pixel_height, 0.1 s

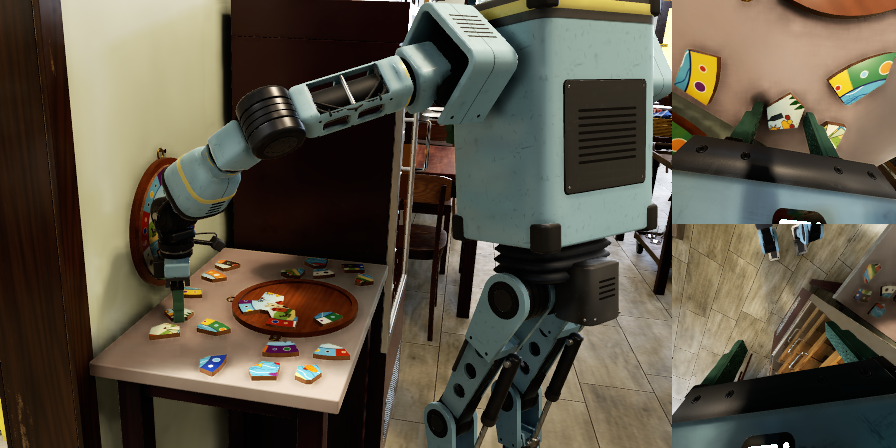R 344 239 1544, 0 100 0, -85 0 -53, 110. L -304 554 1149, 0 100 0, 25 0 -97, 57. Base. Camera 569, 1 30 95, 100 -4 0

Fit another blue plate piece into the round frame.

L178309016500500500487 B500500500
